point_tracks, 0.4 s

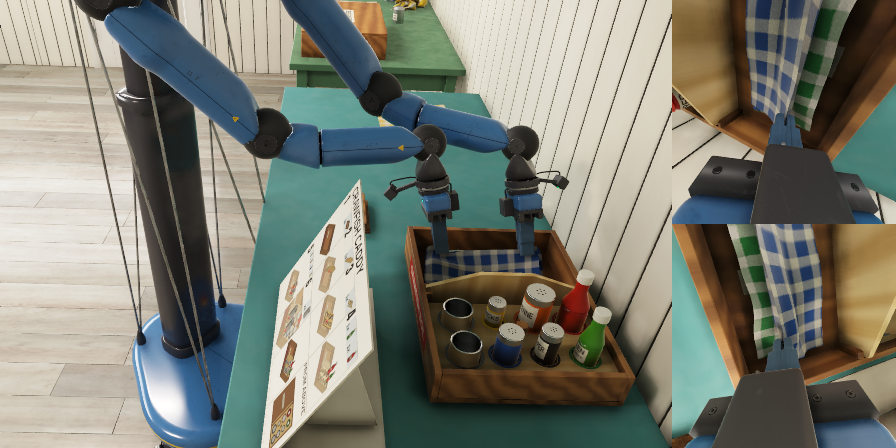R 222 48 1225, 18 94 30, 0 31 -95, 2. L 403 53 1231, 12 97 21, -1 -21 98, 2. Base. Camera 799, 4 -82 -57
0: (433.0, 191.4, 1.188)
1: (439.2, 243.7, 1.236)
2: (441.0, 247.4, 1.214)
10: (521.7, 192.5, 1.206)
11: (523.2, 246.8, 1.242)
12: (526.7, 249.4, 1.220)
base: (0.000, 0.000, 0.000)

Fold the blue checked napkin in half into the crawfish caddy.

0: (430.0, 194.9, 1.211)
1: (436.7, 245.1, 1.262)
2: (438.7, 249.5, 1.238)
10: (517.6, 195.3, 1.230)
11: (519.2, 248.0, 1.269)
12: (522.9, 251.0, 1.244)
